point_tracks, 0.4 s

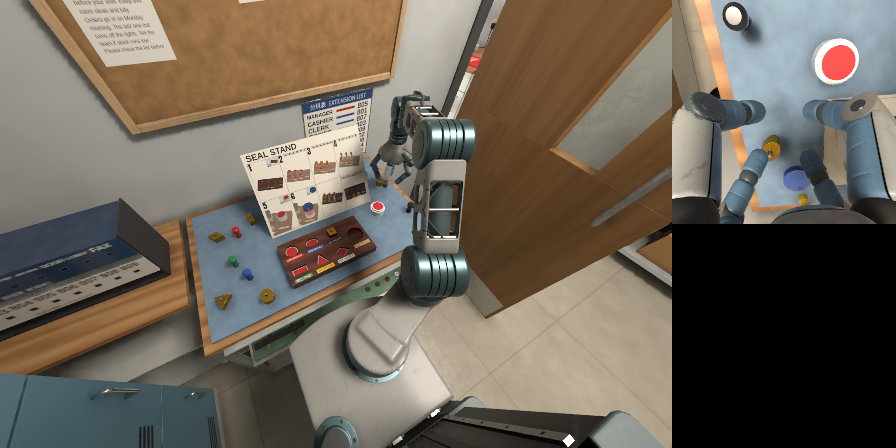R 204 -181 875, -1 62 78, -92 -31 23, 57, tips 0 -38 157, 38 0 158, 0 38 157, -38 0 157. Base. Head -26 52. Camera 694, 0 -61 -79
0: (393.8, 149.7, 0.781)
1: (396.8, 179.2, 0.866)
2: (377.6, 174.1, 0.884)
3: (0.000, -0.038, 0.157)
4: (0.038, 0.000, 0.158)
5: (0.000, 0.038, 0.157)
6: (-0.038, 0.000, 0.157)
base: (0.000, 0.000, 0.000)
head: (-0.453, 0.911)

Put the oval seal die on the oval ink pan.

0: (386.0, 145.4, 0.856)
1: (390.2, 171.5, 0.947)
2: (371.8, 169.5, 0.955)
5: (0.000, 0.039, 0.157)
base: (0.000, 0.000, 0.001)
